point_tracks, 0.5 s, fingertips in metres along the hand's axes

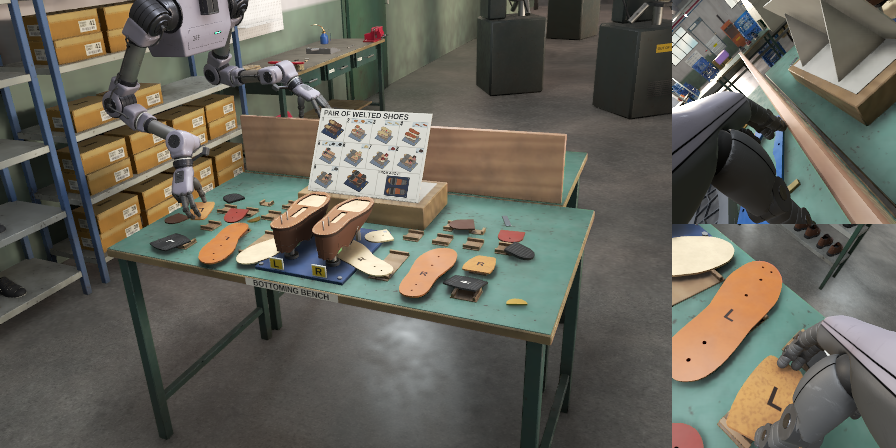R -453 -57 2116, 33 77 55, -16 62 -77, 69, tips 15 5 125, 24 85 125, 5 94 125, -12 41 59, -27 39 53. L -92 -416 2508, 22 92 33, -79 -4 62, 96, tips 15 12 123, 26 -105 125, 5 -106 125, -16 -106 122, -40 -102 103. Base. Camera 837, -7 -91 -40
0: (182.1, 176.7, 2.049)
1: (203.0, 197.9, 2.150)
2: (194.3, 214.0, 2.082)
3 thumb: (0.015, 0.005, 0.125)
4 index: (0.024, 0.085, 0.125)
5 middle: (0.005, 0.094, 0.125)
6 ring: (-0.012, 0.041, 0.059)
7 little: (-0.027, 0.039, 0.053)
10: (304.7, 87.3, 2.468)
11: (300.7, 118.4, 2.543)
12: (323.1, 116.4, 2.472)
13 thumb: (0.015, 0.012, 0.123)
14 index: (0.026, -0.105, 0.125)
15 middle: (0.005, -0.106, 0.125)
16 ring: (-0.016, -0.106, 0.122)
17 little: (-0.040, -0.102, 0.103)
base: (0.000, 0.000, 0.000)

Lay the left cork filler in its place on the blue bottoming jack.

0: (197.9, 163.2, 2.029)
1: (208.1, 188.1, 2.130)
2: (211.9, 199.0, 2.071)
3 thumb: (0.015, 0.010, 0.125)
4 index: (0.024, 0.084, 0.125)
5 middle: (0.005, 0.091, 0.125)
6 ring: (-0.011, 0.041, 0.059)
10: (304.2, 87.9, 2.466)
11: (300.1, 118.9, 2.541)
12: (322.1, 117.4, 2.468)
14 index: (0.026, -0.108, 0.124)
